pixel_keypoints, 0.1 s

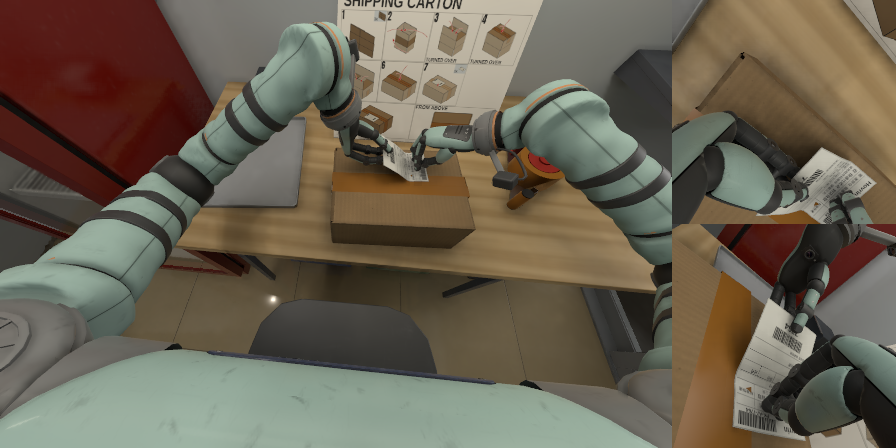R 168 -120 455, -16 33 93, -84 -54 5, 0, tips 11 41 102, 17 37 103, 4 40 104. L 93 -139 432, 91 23 35, 41 -38 -83, 0, tips 13 -32 105, 18 -43 105, 3 -43 106. Base. Camera 474, -1 -44 -90

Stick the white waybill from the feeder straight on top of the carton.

R619346506586417504576407505t506527482i498481488m500490494 L490356500551384494543397505t500503500i500498501m500497500 B500500500
